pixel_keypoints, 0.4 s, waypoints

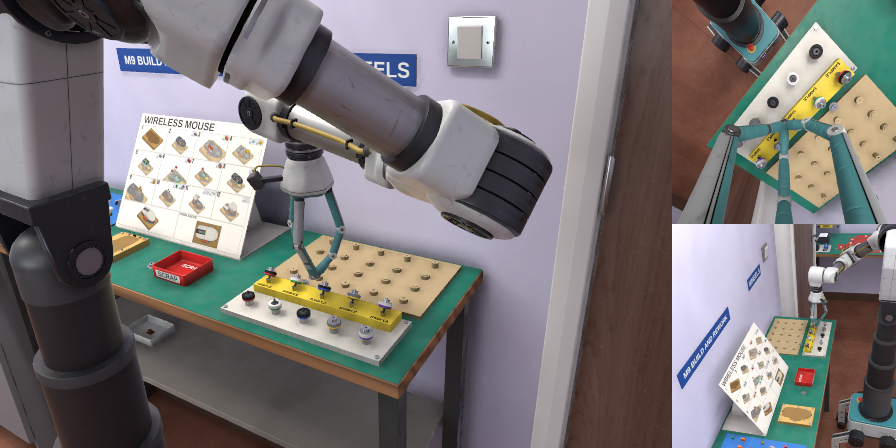R -38 77 934, 5 91 41, 36 -40 85, 0, tips 0 -4 199, 7 4 199, -6 3 200. Camera 545, -5 -91 -40

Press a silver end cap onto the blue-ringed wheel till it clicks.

R459494483461596480468585486t500511496i486492494m515491494
